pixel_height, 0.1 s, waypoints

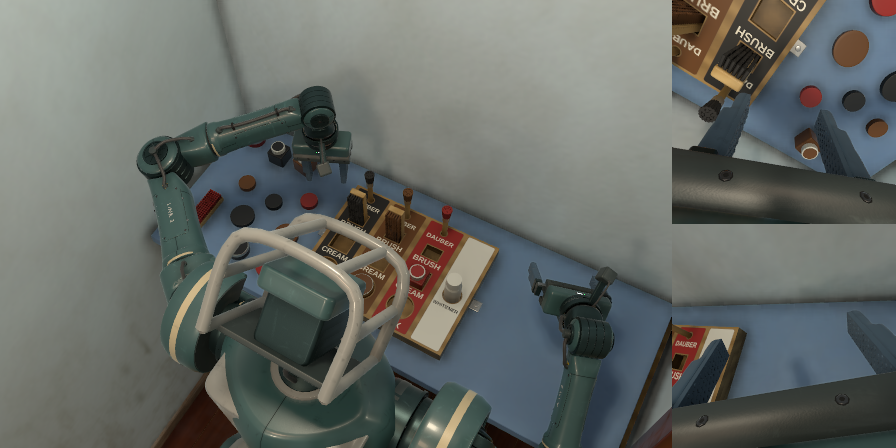R 349 1241 647, 5 54 84, 97 19 -18, 110. L -103 1194 874, 0 100 0, -99 0 14, 61. Base. Camera 1369, -6 84 53, 100 7 0

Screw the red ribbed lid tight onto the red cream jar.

R563275127 L305166150501495501500 B500500500
